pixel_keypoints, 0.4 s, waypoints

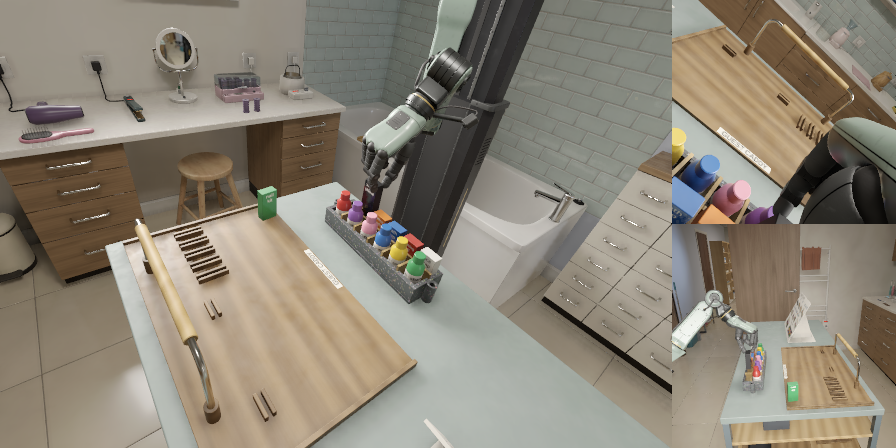R 98 -91 750, -17 73 66, -81 28 -52, 7, tips 20 37 149, 22 74 151, 8 54 76, -14 52 67. Base. Camera 527, 12 -79 -61

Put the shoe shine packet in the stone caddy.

R549361533543436512536438517t501509498i501490497m500500500r500500500 B500500500
